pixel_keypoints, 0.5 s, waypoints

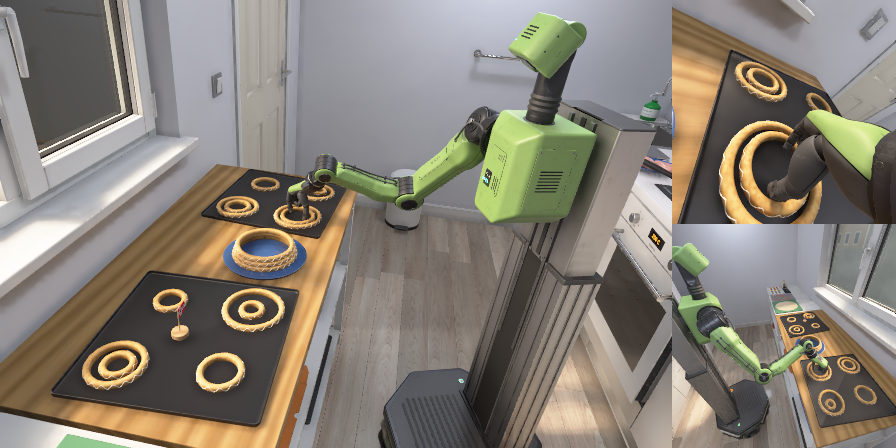R -129 -35 1540, -7 87 49, -71 -38 59, 34, tips 15 12 125, 14 79 125, 6 43 74, -10 40 66. Base. Camera 758, 7 -87 -49

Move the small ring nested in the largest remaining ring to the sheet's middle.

R462435500467489498455479502t503491501i500501500m500500500r500500500 B500500500
